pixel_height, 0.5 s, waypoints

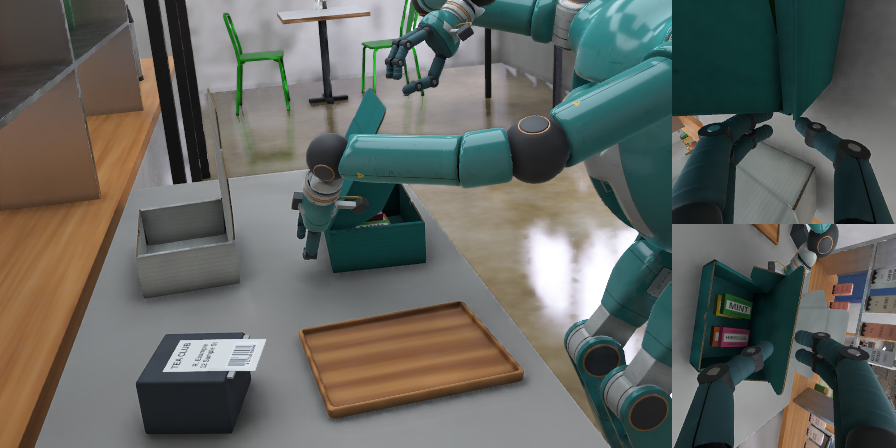R 102 251 1374, -68 61 -41, -55 -79 -28, 24, tips 0 -21 146, 12 20 147, -12 20 146. L -88 498 1237, -23 80 55, -4 56 -83, 24, tips 0 21 146, 12 -20 147, -12 -20 147. Base. Camera 550, -3 35 94, 100 8 0

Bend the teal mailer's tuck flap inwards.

R402078307481516494501t500500500i500500500m500500500 L307241052500500500501t500500500i500500500m500500500 B500500500
